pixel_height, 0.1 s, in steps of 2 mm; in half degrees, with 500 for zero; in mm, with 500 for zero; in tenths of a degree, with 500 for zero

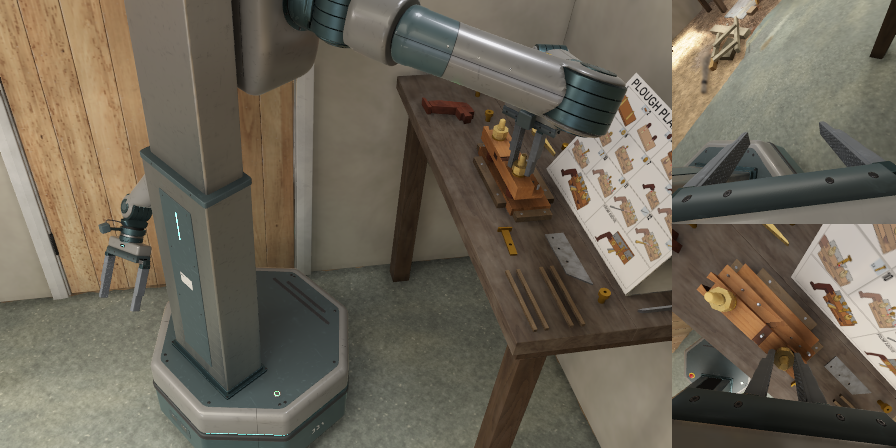R 449 939 1241, 0 100 0, 72 0 -70, 33. L -543 1454 1262, -18 77 -61, -79 26 56, 128. Base. Camera 1845, 2 67 74, 100 -3 0

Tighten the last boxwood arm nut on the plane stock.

R520164453500568500467 L118299196 B500500500
